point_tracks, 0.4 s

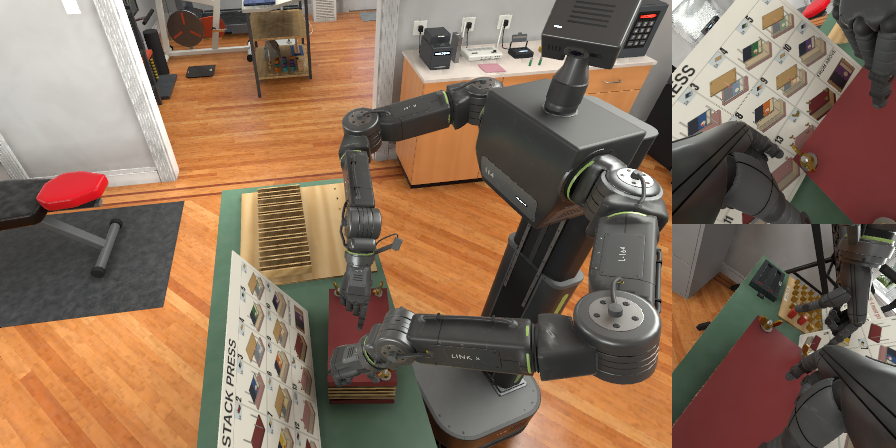R 58 189 924, 3 67 74, -15 73 -66, 53, tips 13 -5 104, 13 85 105, 5 37 62, -8 34 56, -18 33 50. L 32 297 808, 11 75 66, 97 7 -25, 54, tips 13 7 104, 13 -83 106, 5 -36 62, -8 -34 55, -18 -32 50. Base. Camera 922, -2 -74 -68
0: (362.0, 276.3, 0.835)
1: (362.6, 293.3, 0.948)
2: (359.0, 321.5, 0.900)
3: (0.013, -0.005, 0.104)
4: (0.013, 0.085, 0.105)
5: (0.005, 0.037, 0.062)
6: (-0.008, 0.034, 0.056)
7: (-0.018, 0.033, 0.050)
10: (345.1, 339.7, 0.729)
11: (369.5, 377.0, 0.799)
12: (333.0, 370.8, 0.817)
13: (0.013, 0.007, 0.104)
14: (0.013, -0.083, 0.106)
15: (0.005, -0.036, 0.062)
16: (-0.008, -0.034, 0.055)
17: (-0.018, -0.032, 0.050)
base: (0.000, 0.000, 0.000)

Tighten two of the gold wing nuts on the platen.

0: (367.3, 265.2, 0.857)
1: (366.4, 285.7, 0.966)
2: (364.8, 309.6, 0.922)
3: (0.013, 0.000, 0.105)
4: (0.013, 0.078, 0.106)
6: (-0.008, 0.033, 0.055)
10: (343.9, 336.1, 0.734)
11: (364.4, 369.4, 0.812)
12: (332.1, 370.1, 0.816)
13: (0.013, -0.002, 0.105)
14: (0.013, -0.077, 0.106)
16: (-0.008, -0.033, 0.055)
